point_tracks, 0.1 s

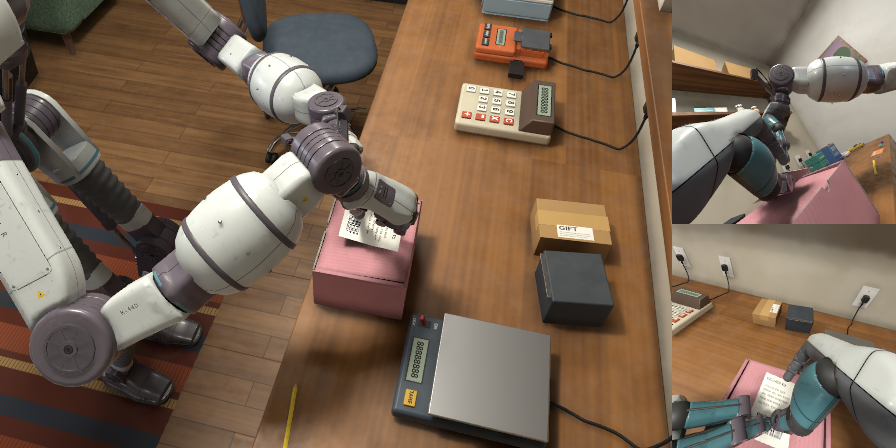R 79 -12 1114, -10 30 95, 95 32 0, 32, tips 19 22 153, 21 94 154, 9 54 93. L 31 -36 1155, 21 96 -17, -18 21 96, 7, tips 21 -38 154, 24 -77 155, 9 -54 93. Base. Camera 1743, 0 -66 -75
0: (390.9, 193.7, 1.000)
1: (364.9, 211.9, 1.114)
2: (391.9, 221.0, 1.114)
3: (0.019, 0.022, 0.153)
4: (0.021, 0.094, 0.154)
5: (0.009, 0.054, 0.093)
10: (337.6, 143.8, 1.176)
11: (349.9, 205.5, 1.168)
12: (352.7, 202.1, 1.142)
13: (0.021, -0.038, 0.154)
14: (0.024, -0.077, 0.155)
15: (0.009, -0.054, 0.093)
base: (0.000, 0.000, 0.000)

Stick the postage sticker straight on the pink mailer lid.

0: (390.9, 193.2, 1.001)
1: (364.8, 211.4, 1.115)
2: (391.9, 220.6, 1.115)
3: (0.022, 0.022, 0.153)
4: (0.021, 0.095, 0.155)
10: (337.8, 145.5, 1.176)
11: (350.1, 207.3, 1.168)
12: (353.0, 203.9, 1.142)
13: (0.021, -0.039, 0.154)
14: (0.024, -0.078, 0.155)
15: (0.009, -0.054, 0.092)
